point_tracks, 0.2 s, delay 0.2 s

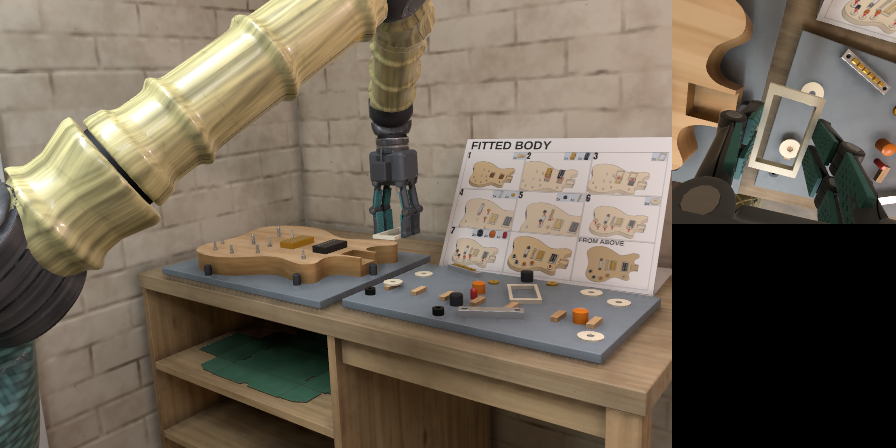R 119 4 1253, 7 98 17, 75 6 -65, 51. Camera 1257, -6 -98 -20
0: (392.5, 163.8, 1.233)
1: (381.2, 223.8, 1.276)
2: (410.8, 226.1, 1.230)

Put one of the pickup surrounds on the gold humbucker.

0: (351.9, 162.9, 1.296)
1: (344.3, 220.7, 1.334)
2: (367.4, 222.0, 1.294)
